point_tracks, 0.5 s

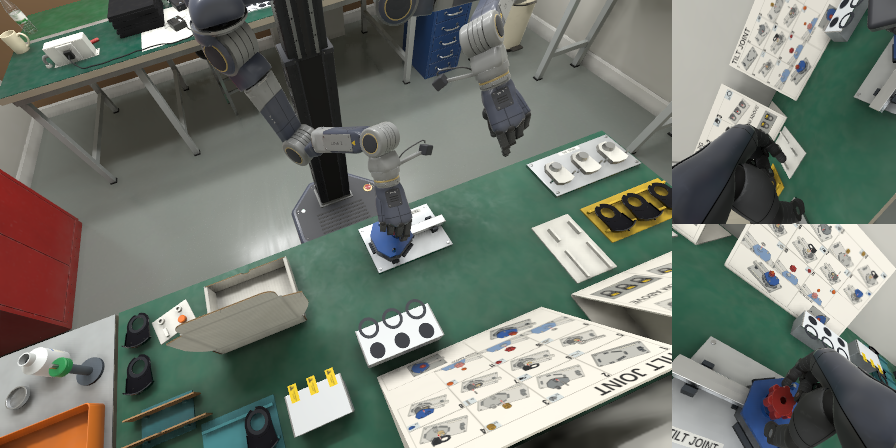R 160 9 799, 11 50 86, 24 82 -51, 29, tips 15 16 124, 15 78 125, 6 43 74, -10 42 64, -22 40 58. L 388 -194 734, 44 42 79, -14 -84 52, 32, tips 15 -15 124, 15 -79 125, 6 -44 74, -10 -40 66, -21 -39 60. Base. Camera 778, -11 -51 -85
0: (400.3, 200.0, 0.696)
1: (393.7, 218.6, 0.811)
2: (400.2, 234.5, 0.786)
3: (0.015, 0.016, 0.124)
4: (0.015, 0.078, 0.125)
5: (0.006, 0.043, 0.074)
6: (-0.010, 0.042, 0.064)
7: (-0.022, 0.040, 0.058)
10: (497.4, 104.6, 0.639)
11: (494.2, 133.6, 0.748)
12: (503.3, 148.9, 0.721)
13: (0.015, -0.015, 0.124)
14: (0.015, -0.079, 0.125)
15: (0.006, -0.044, 0.074)
16: (-0.010, -0.040, 0.066)
17: (-0.021, -0.039, 0.060)
base: (0.000, 0.000, 0.000)

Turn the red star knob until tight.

0: (400.5, 199.9, 0.696)
1: (387.5, 224.7, 0.804)
2: (406.6, 228.4, 0.793)
5: (0.006, 0.044, 0.074)
6: (-0.010, 0.041, 0.065)
7: (-0.022, 0.039, 0.059)
10: (497.5, 104.7, 0.639)
11: (494.3, 133.6, 0.748)
12: (503.4, 148.8, 0.721)
16: (-0.010, -0.040, 0.065)
